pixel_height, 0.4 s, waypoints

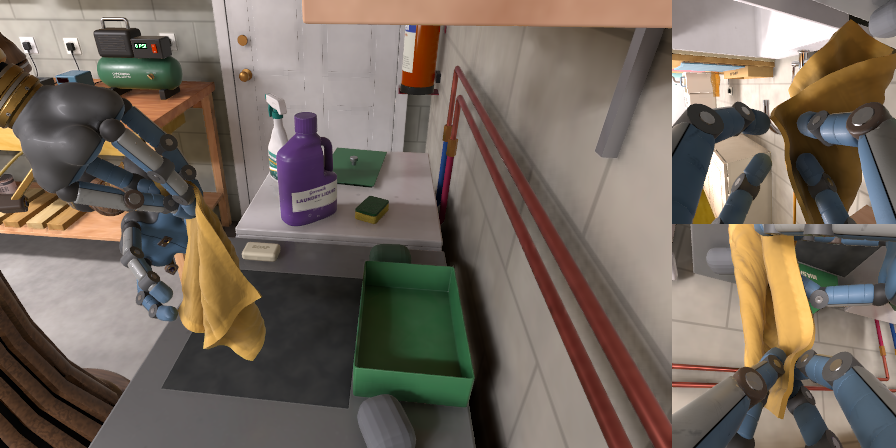R -188 248 465, 69 70 21, 26 -51 82, 0, tips 0 -10 184, 8 6 176, -6 7 178, -13 -10 182. L -215 396 456, 45 27 -85, 54 68 50, 42, tips 0 31 179, 31 0 179, 0 -31 179, -31 0 179. Base. Camera 610, 0 52 85, 100 0 0

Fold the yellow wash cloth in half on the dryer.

R184197362t500539475i468494474m506463469r546510464 L182294214500500500484t500491500i492500500m500508500r508500500 B500500500
